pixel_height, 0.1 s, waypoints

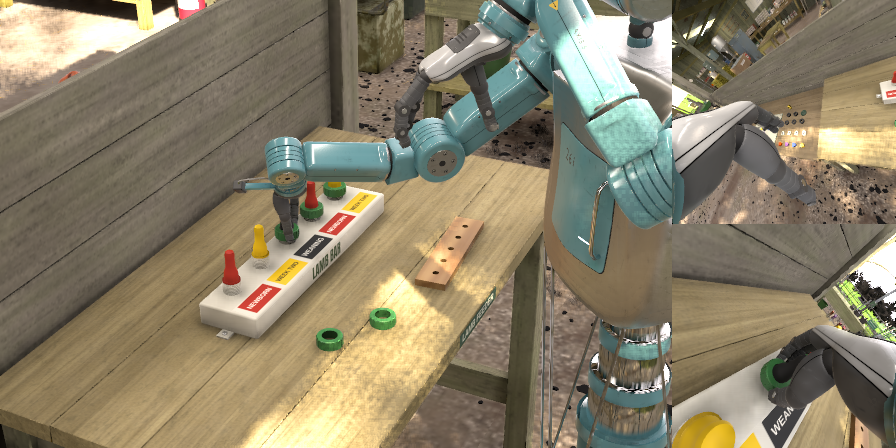R -117 1016 1819, 0 100 0, 7 0 100, 37, tips 10 20 124, 24 73 125, 6 72 125. L 127 557 1247, 0 100 0, 97 0 24, 96, tips 15 12 123, 21 -106 124, 4 -106 125. Base. Camera 1087, -1 48 87, 100 2 0

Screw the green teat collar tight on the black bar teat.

R285227072500496500487t498500500i500500499m501500500 L446128530500500500500 B500500500
